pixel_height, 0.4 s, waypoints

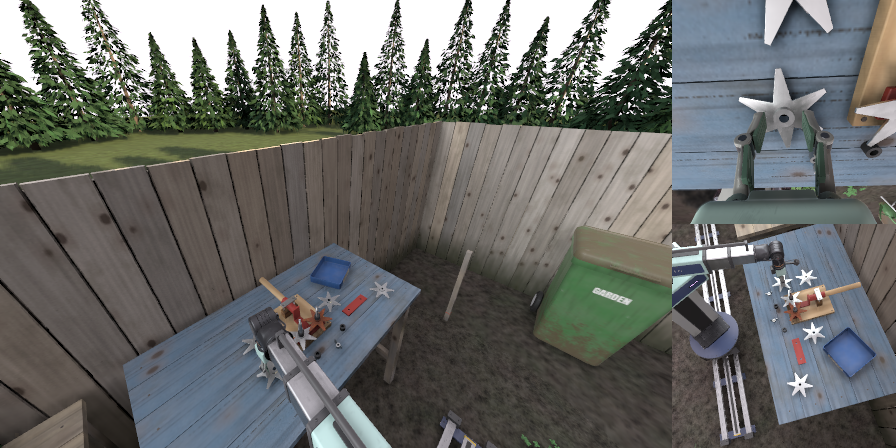R -216 809 444, 0 100 0, 69 0 72, 46. Base. Camera 840, 0 48 88, 100 0 0

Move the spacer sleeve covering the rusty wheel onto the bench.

R272343138500500500496 B500500500
